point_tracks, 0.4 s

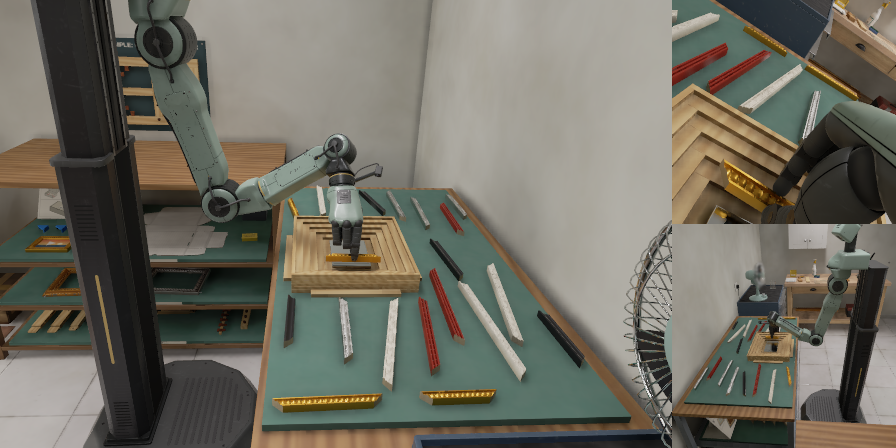R 43 70 1183, 5 92 38, 1 38 -92, 3, tips 21 40 148, 22 71 150, 8 54 76, -13 52 67. Base. Camera 614, 4 -92 -40
0: (350.4, 205.8, 1.138)
1: (352.0, 248.8, 1.194)
2: (352.4, 252.8, 1.173)
3: (0.021, 0.040, 0.148)
4: (0.022, 0.071, 0.150)
5: (0.008, 0.054, 0.076)
6: (-0.013, 0.052, 0.067)
base: (0.000, 0.000, 0.000)

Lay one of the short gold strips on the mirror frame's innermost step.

0: (349.8, 210.5, 1.155)
1: (351.5, 255.1, 1.199)
2: (352.2, 257.9, 1.180)
3: (0.024, 0.057, 0.143)
4: (0.024, 0.055, 0.145)
